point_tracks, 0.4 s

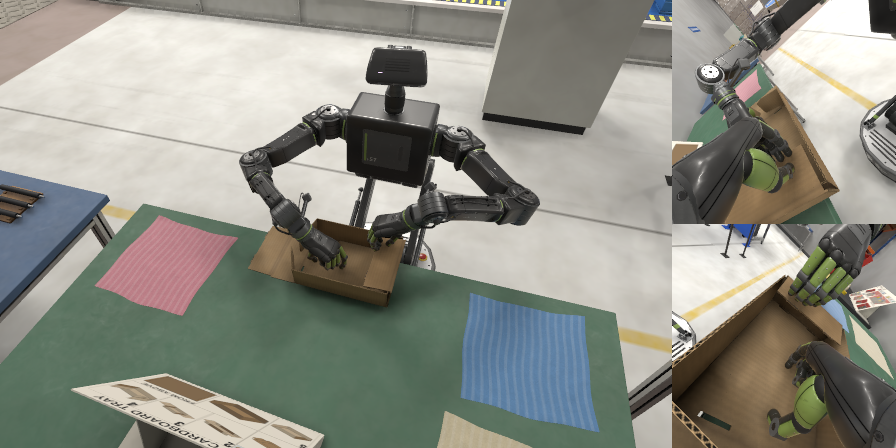R -22 117 1261, 4 69 72, 95 20 -24, 45, tips 14 5 117, 15 87 121, 6 44 74, -10 40 66, -22 39 59. L 141 52 1218, -2 67 74, 95 26 -20, 8, tips 16 -37 123, 21 -60 125, 4 -60 125, -13 -61 122, -27 -63 109. Base. Camera 1014, -2 -68 -73
0: (325.2, 235.3, 1.174)
1: (317.3, 259.9, 1.269)
2: (337.8, 264.7, 1.253)
3: (0.014, 0.005, 0.117)
4: (0.015, 0.087, 0.121)
5: (0.006, 0.044, 0.074)
6: (-0.010, 0.040, 0.066)
7: (-0.022, 0.039, 0.059)
10: (388.6, 212.4, 1.129)
11: (388.6, 242.3, 1.215)
12: (379.0, 239.7, 1.221)
13: (0.016, -0.037, 0.123)
14: (0.021, -0.060, 0.125)
15: (0.004, -0.060, 0.125)
16: (-0.013, -0.061, 0.122)
17: (-0.027, -0.063, 0.109)
base: (0.000, 0.000, 0.000)

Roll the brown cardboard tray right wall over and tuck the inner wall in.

0: (325.6, 238.7, 1.184)
1: (316.4, 262.0, 1.279)
2: (337.2, 267.3, 1.264)
3: (0.015, 0.004, 0.118)
4: (0.015, 0.086, 0.122)
5: (0.006, 0.044, 0.075)
6: (-0.010, 0.040, 0.065)
7: (-0.021, 0.039, 0.059)
10: (390.0, 216.3, 1.122)
11: (392.2, 246.6, 1.206)
12: (379.7, 243.4, 1.214)
13: (0.014, -0.028, 0.126)
17: (-0.027, -0.062, 0.109)
